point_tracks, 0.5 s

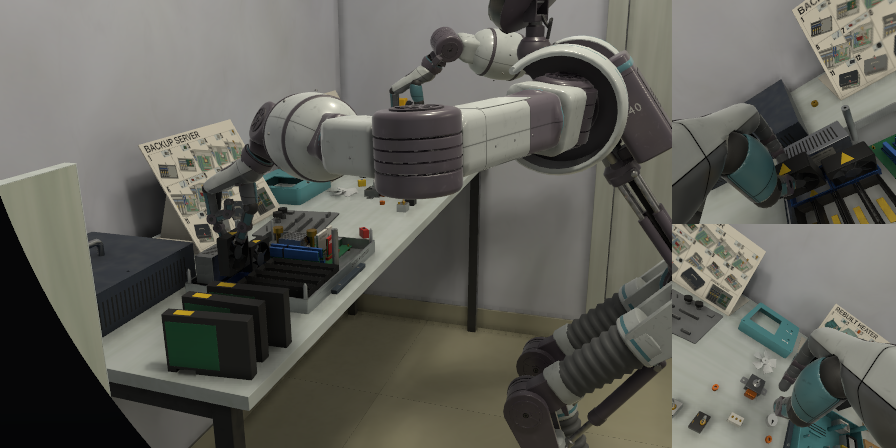R 212 -308 2074, 4 96 29, -92 -8 39, 2, tips 21 42 153, 24 74 155, 9 54 93. L -212 18 1397, 0 95 31, 95 10 -29, 7, tips 21 -39 152, 24 -77 154, 9 -56 79. Base. Camera 1325, -4 -96 -29
0: (405.0, 80.2, 2.039)
1: (408.9, 120.8, 2.069)
2: (401.9, 120.7, 2.078)
3: (0.021, 0.042, 0.153)
4: (0.024, 0.074, 0.155)
5: (0.009, 0.054, 0.093)
10: (227.8, 174.4, 1.360)
11: (236.5, 232.7, 1.394)
12: (224.3, 231.3, 1.401)
13: (0.021, -0.039, 0.152)
14: (0.024, -0.077, 0.154)
15: (0.009, -0.056, 0.079)
base: (0.000, 0.000, 0.000)

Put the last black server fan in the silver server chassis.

0: (405.2, 80.1, 2.039)
1: (409.0, 120.8, 2.069)
2: (402.1, 120.6, 2.078)
4: (0.023, 0.074, 0.155)
10: (228.4, 179.8, 1.363)
11: (235.5, 237.6, 1.397)
12: (226.5, 236.5, 1.403)
13: (0.026, -0.071, 0.140)
14: (0.029, -0.046, 0.141)
15: (0.009, -0.055, 0.080)
